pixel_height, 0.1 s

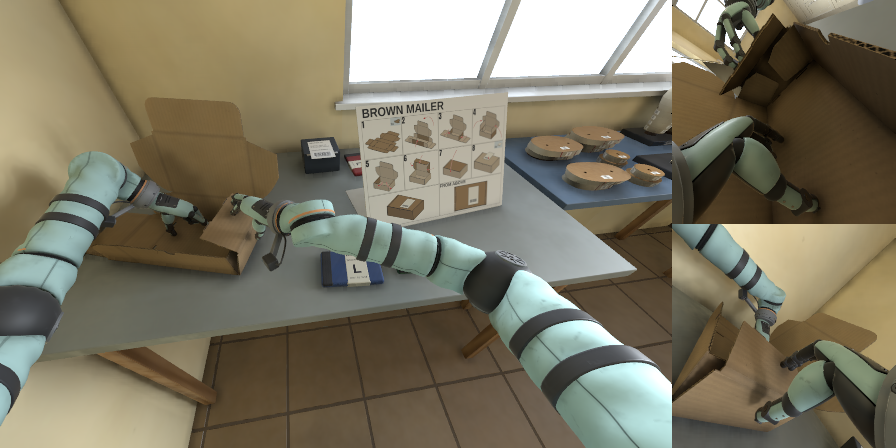R -188 366 368, -46 83 32, -67 -56 48, 64, tips 13 4 106, 17 77 107, 4 83 105. L -356 442 419, 0 100 9, -99 2 -16, 55, tips 15 8 103, 13 -82 105, 5 -37 62. Base. Head -3 30. Camera 455, 1 70 71, 100 -1 0

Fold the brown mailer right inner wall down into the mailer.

R242224082495500492466t501526497i500486500m500490500 L194234000499500498485t503498500i502508501m500501501 B500500500 E499500
